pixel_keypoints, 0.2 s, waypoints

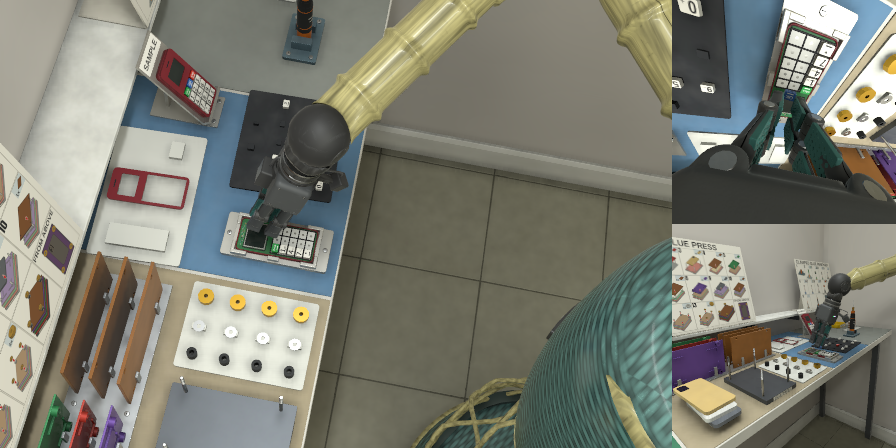R -108 -8 1522, -37 49 79, -14 81 -57, 13. Base. Camera 2245, 5 -41 -91

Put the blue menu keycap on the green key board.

R457439503432491501429511503 B500500500
